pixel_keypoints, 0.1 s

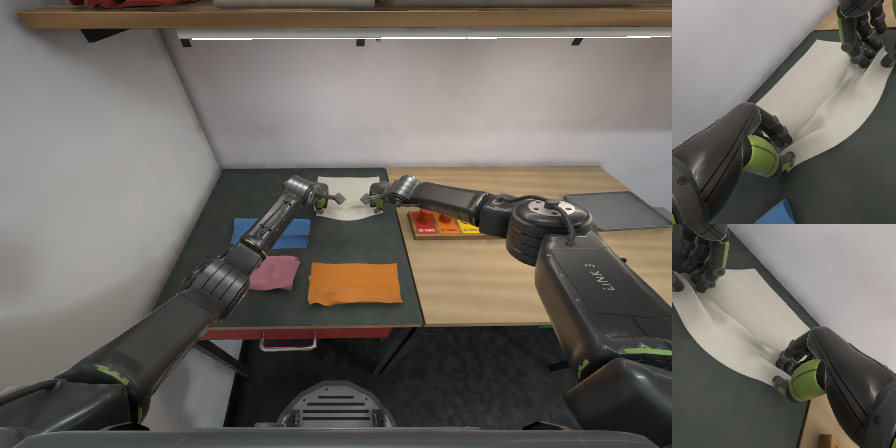R 136 -58 818, -3 55 83, -25 -81 53, 11, tips 15 34 124, 21 59 125, 4 60 125, -13 58 122, -28 59 109. L -47 -56 817, 3 57 82, -24 81 -54, 12, tips 15 -34 124, 21 -60 125, 4 -61 125, -13 -58 122, -28 -60 109. Base. Head 0 49. Camera 1415, 0 -66 -75

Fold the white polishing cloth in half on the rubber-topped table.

R544438503538477506536471499t500499501i500501500m500500500r500498500l500500500 L482438503485478506487472499t502487496i500506498m500503499r500501500l500501500 B500500500
